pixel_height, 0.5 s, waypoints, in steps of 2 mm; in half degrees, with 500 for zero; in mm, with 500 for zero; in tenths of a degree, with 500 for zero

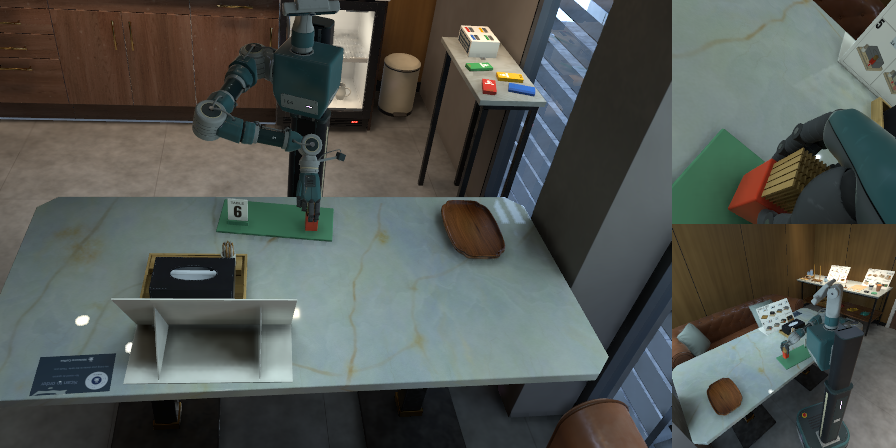R 33 1232 1534, 0 100 0, 8 0 -100, 35, tips 15 21 125, 24 71 126, 6 71 125, -10 40 60, -21 40 54. Base. Camera 2065, 6 64 77, 100 -9 0

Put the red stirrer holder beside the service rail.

R280215427497541497485t501518496i499490498m500491497r500501497l499501497
